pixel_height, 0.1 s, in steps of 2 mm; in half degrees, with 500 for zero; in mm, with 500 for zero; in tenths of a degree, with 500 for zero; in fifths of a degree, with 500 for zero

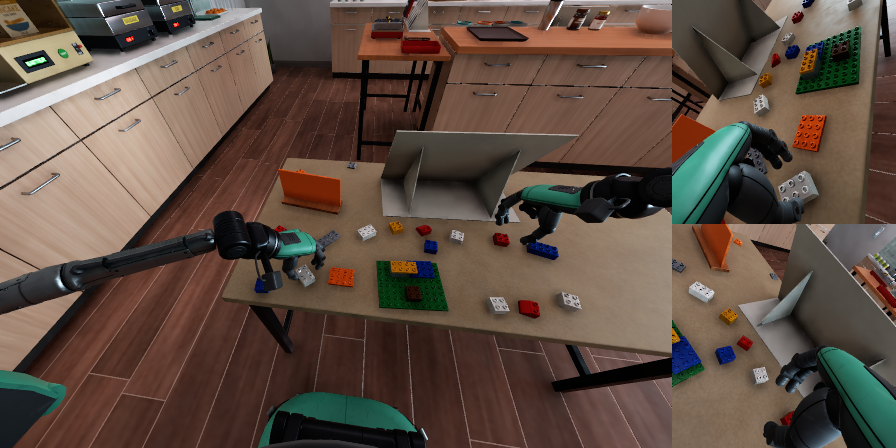R 377 386 317, -1 100 0, -34 -1 94, 42, tips 15 18 124, 24 75 125, 6 75 125, -10 40 66, -22 39 60. L -82 488 282, 0 100 -1, -81 0 -58, 42, tips 15 -18 124, 24 -75 125, 6 -75 125, -10 -41 66, -21 -39 59. Base. Head 7 40. Camera 1264, -1 75 66, 100 2 0

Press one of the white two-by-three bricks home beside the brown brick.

R514228439500500500499t500500500i500500500m500500500r500500500l501500499 L302267388500503500499t500500500i500500500m500500500r500500500l500500500
